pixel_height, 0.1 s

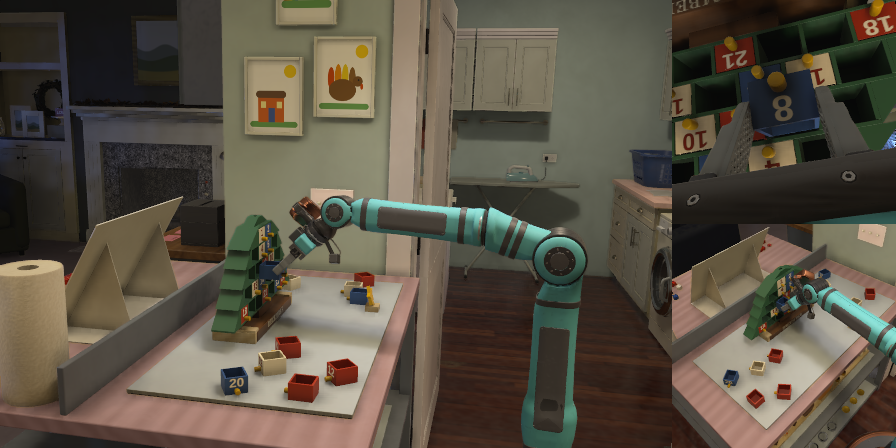R -139 448 1693, -69 71 15, -21 0 -98, 50. Base. Camera 638, 0 19 98, 100 -2 0

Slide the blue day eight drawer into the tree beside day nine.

R276266189500500500494
